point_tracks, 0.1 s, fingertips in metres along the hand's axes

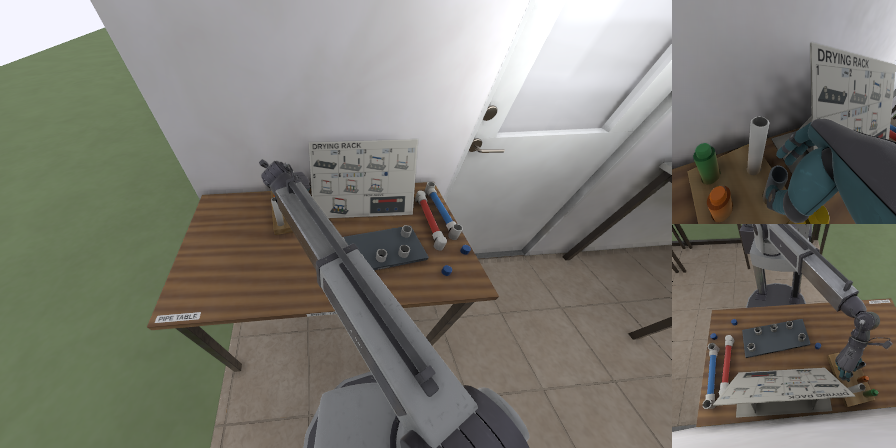R -167 -136 975, -28 40 87, 72 -51 47, 38, tips 15 21 121, 24 75 123, 6 74 123, -9 31 79, -18 32 71. Base. Camera 747, 0 -67 -74
0: (297.4, 171.3, 0.870)
1: (287.0, 192.1, 0.962)
2: (298.6, 185.7, 0.989)
3 thumb: (0.015, 0.021, 0.121)
4 index: (0.024, 0.075, 0.123)
5 middle: (0.006, 0.074, 0.123)
6 ring: (-0.009, 0.031, 0.079)
7 little: (-0.018, 0.032, 0.071)
base: (0.000, 0.000, 0.000)

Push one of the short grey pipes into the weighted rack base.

0: (297.9, 174.7, 0.882)
1: (288.1, 194.6, 0.974)
2: (298.4, 188.9, 0.998)
3 thumb: (0.015, 0.024, 0.121)
4 index: (0.024, 0.071, 0.123)
5 middle: (0.006, 0.069, 0.123)
6 ring: (-0.009, 0.031, 0.078)
7 little: (-0.017, 0.033, 0.070)
